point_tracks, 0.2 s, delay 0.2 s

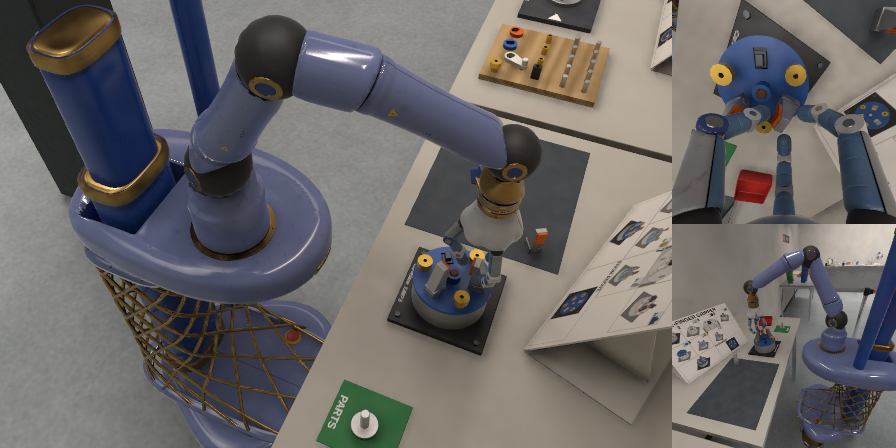R 232 64 1006, 1 62 78, 92 30 -26, 35, tips 0 -26 146, 22 13 147, -22 13 146. Base. Camera 1817, -2 -62 -78
0: (492.6, 215.8, 0.912)
1: (462.3, 257.4, 1.013)
2: (495.7, 268.2, 0.999)
3: (0.000, -0.026, 0.146)
4: (0.022, 0.013, 0.147)
5: (-0.022, 0.013, 0.146)
base: (0.000, 0.000, 0.000)

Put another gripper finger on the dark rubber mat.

0: (491.1, 221.4, 0.922)
1: (465.3, 263.3, 1.021)
2: (490.3, 271.5, 1.010)
3: (0.000, -0.020, 0.146)
4: (0.014, 0.009, 0.147)
5: (-0.016, 0.009, 0.146)
